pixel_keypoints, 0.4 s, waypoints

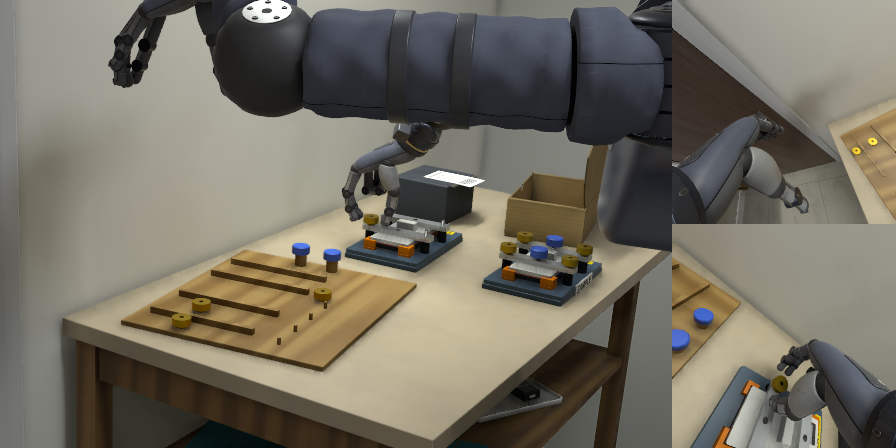R 58 -15 1853, -6 96 29, -87 -19 46, 38, tips 15 20 125, 24 74 126, 6 74 126, -10 41 66, -21 39 59. L -177 -162 1262, -6 96 29, 95 14 -28, 96, tips 15 12 123, 21 -106 124, 4 -106 125, -13 -107 122, -28 -104 102. Base. Camera 578, 6 -96 -29

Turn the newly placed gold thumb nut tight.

R539379500544488502523481497t500508500i500488500m500490500r500500499l500500500 L346132500 B500500500
